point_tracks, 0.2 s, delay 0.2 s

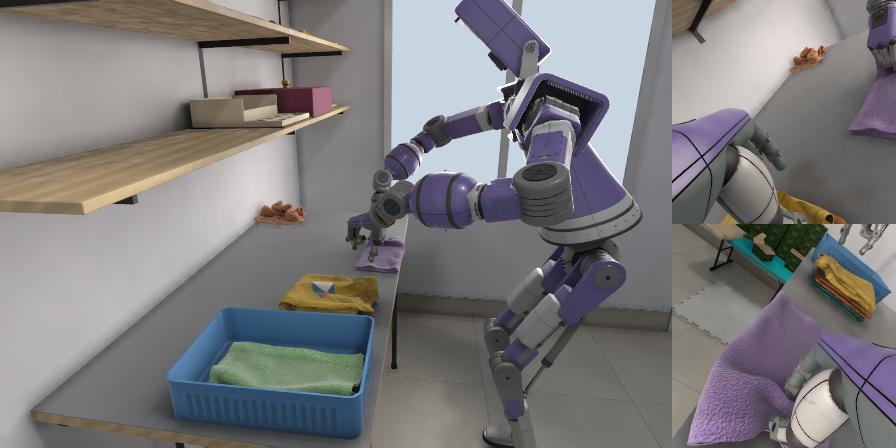R 162 64 1527, 3 95 32, -24 32 -92, 2, tips 16 35 121, 17 61 123, 6 44 69, -10 40 61. L 70 70 1123, -10 88 47, 61 42 -67, 31, tips 15 -15 124, 15 -79 125, 7 -43 74, -10 -40 66. Base. Camera 569, -3 -95 -32
0: (380.9, 208.6, 1.489)
1: (381.3, 240.1, 1.538)
2: (380.4, 242.3, 1.517)
3: (0.016, 0.035, 0.121)
4: (0.017, 0.061, 0.123)
5: (0.006, 0.044, 0.069)
6: (-0.010, 0.040, 0.061)
10: (367.9, 208.6, 1.067)
11: (368.4, 254.7, 1.106)
12: (355.5, 245.5, 1.141)
13: (0.015, -0.015, 0.124)
14: (0.015, -0.079, 0.125)
15: (0.007, -0.043, 0.074)
16: (-0.010, -0.040, 0.066)
base: (0.000, 0.000, 0.000)

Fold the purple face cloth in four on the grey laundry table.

0: (380.8, 209.3, 1.484)
1: (381.1, 240.9, 1.532)
2: (380.3, 242.9, 1.513)
3: (0.016, 0.039, 0.122)
4: (0.017, 0.059, 0.123)
5: (0.006, 0.044, 0.064)
6: (-0.010, 0.041, 0.057)
10: (367.8, 208.8, 1.067)
11: (368.2, 254.8, 1.106)
12: (355.3, 245.6, 1.140)
14: (0.015, -0.078, 0.125)
16: (-0.010, -0.041, 0.065)
